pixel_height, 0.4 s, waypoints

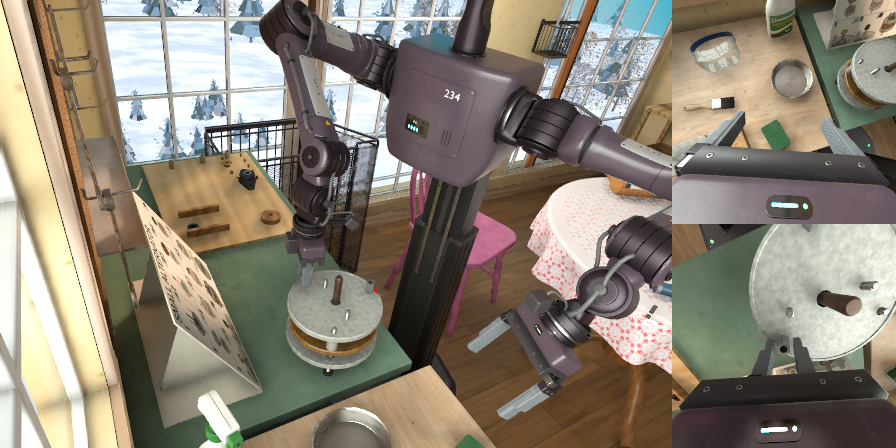R 6 679 765, 0 100 0, 25 0 -97, 26. L 303 577 456, -56 83 -8, -13 0 99, 110. Base. Camera 836, 6 57 82, 99 -11 0

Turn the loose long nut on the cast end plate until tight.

R303275156500500500474 L490375258500500500500 B500500500
